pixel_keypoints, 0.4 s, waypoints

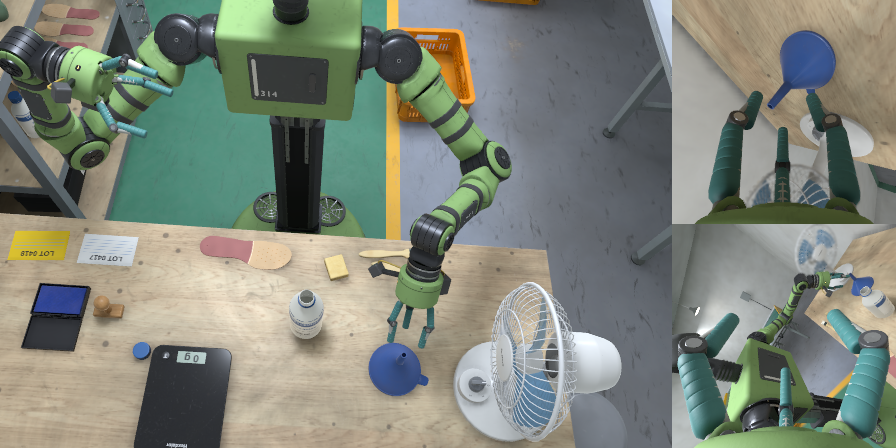R -287 -198 886, 94 33 5, -33 94 -6, 102. L 141 221 1096, -14 88 45, 10 -44 89, 58. Camera 1202, 6 -47 -88

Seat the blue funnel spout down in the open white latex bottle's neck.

R253279500336264500310368500 L580607512567662511567698511
